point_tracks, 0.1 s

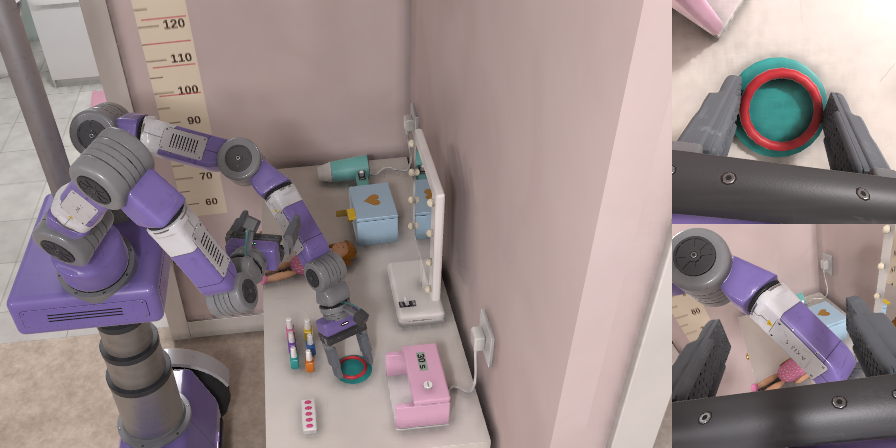R -127 -5 1449, 22 -56 80, 97 8 -22, 94. L 37 309 1640, 27 93 25, -87 34 -36, 66. Camera 1290, -5 -78 -62
0: (249.8, 257.5, 1.353)
1: (241.5, 218.3, 1.461)
2: (297.6, 222.8, 1.436)
10: (337.3, 314.6, 1.610)
11: (334.7, 371.9, 1.625)
12: (368.4, 355.9, 1.655)

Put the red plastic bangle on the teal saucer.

10: (337.2, 314.6, 1.610)
11: (332.5, 373.0, 1.623)
12: (370.5, 354.9, 1.657)
